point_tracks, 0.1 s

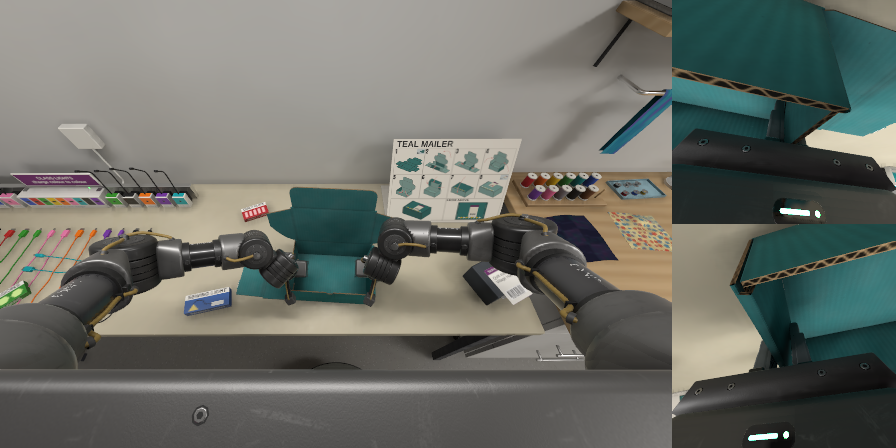R 109 151 800, 0 25 97, -100 -5 2, 17. L -136 144 829, 2 17 99, -100 -4 3, 2. Base. Head 0 55. Camera 786, 0 -57 -82
0: (375.3, 267.7, 0.684)
1: (375.5, 271.1, 0.800)
2: (363.7, 270.5, 0.801)
10: (285.7, 267.3, 0.711)
11: (290.1, 267.0, 0.830)
12: (296.9, 267.3, 0.829)
base: (0.000, 0.000, 0.000)
head: (0.001, 0.961)

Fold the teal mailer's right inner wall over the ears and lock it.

0: (375.7, 269.1, 0.695)
1: (375.9, 272.6, 0.810)
2: (365.4, 272.1, 0.811)
10: (286.0, 267.1, 0.712)
11: (290.5, 267.0, 0.831)
12: (296.8, 267.2, 0.830)
